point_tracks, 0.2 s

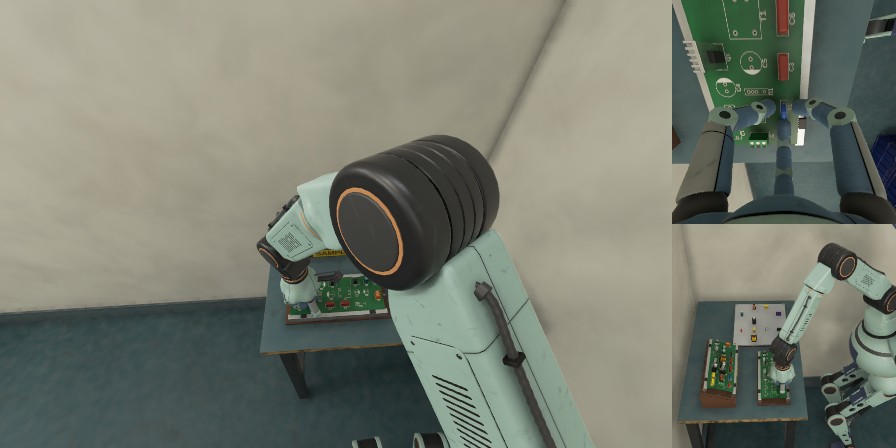R -68 211 701, 14 68 72, -45 69 -57, 20, tips 0 -20 146, 17 10 146, -13 7 144. Base. Camera 685, 0 -69 -73
0: (297.8, 279.4, 0.615)
1: (312.6, 297.1, 0.713)
2: (305.0, 310.3, 0.690)
3: (0.000, -0.020, 0.146)
4: (0.017, 0.010, 0.146)
5: (-0.013, 0.007, 0.144)
base: (0.000, 0.000, 0.000)

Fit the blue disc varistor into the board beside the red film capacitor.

0: (297.8, 279.0, 0.614)
1: (313.0, 296.0, 0.713)
2: (304.4, 310.8, 0.687)
3: (0.000, -0.019, 0.147)
4: (0.016, 0.009, 0.146)
5: (-0.021, 0.012, 0.147)
